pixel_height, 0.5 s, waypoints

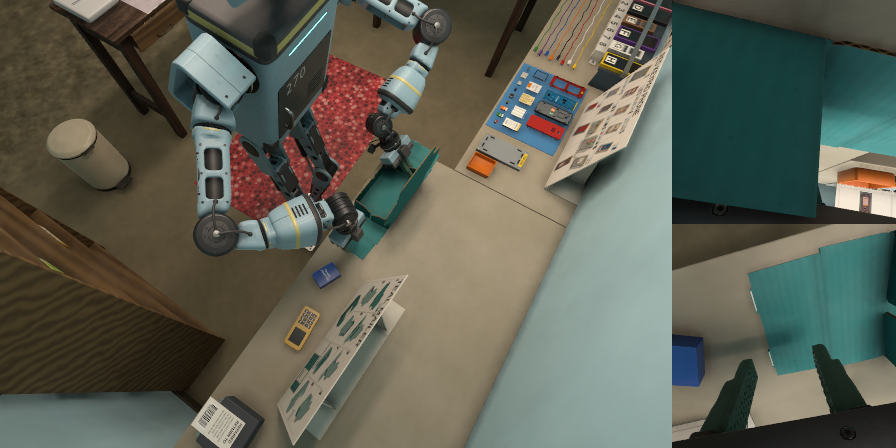R 21 1061 408, 15 99 -3, 57 -6 82, 50. L 226 1096 667, 56 72 -41, 60 -2 80, 3. Base. Camera 1120, -2 92 40, 100 3 0

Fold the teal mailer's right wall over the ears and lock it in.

R348243019500503500500 L409173017501500498497 B500500500
